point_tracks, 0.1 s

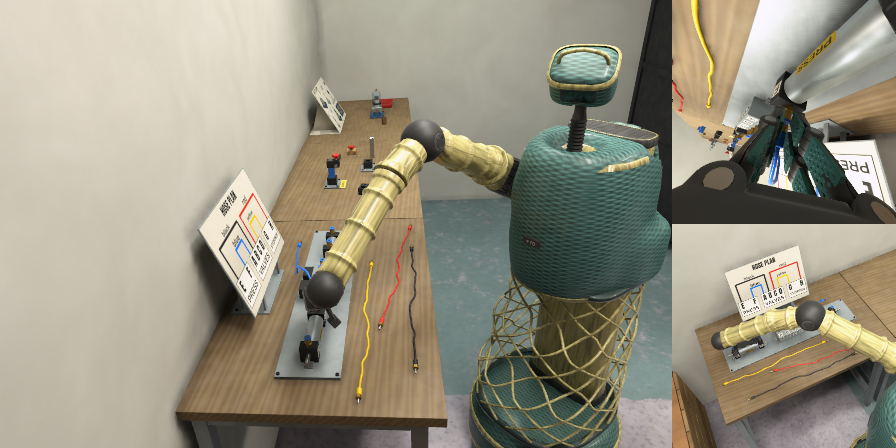R -54 215 1345, -12 28 95, -97 18 -18, 11. Base. Camera 1793, -8 -88 -46
0: (319.3, 295.4, 1.231)
1: (320.7, 300.2, 1.348)
2: (309.6, 302.6, 1.343)
base: (0.000, 0.000, 0.000)

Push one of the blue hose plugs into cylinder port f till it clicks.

0: (320.0, 299.7, 1.239)
1: (319.6, 305.7, 1.355)
2: (312.4, 307.3, 1.351)
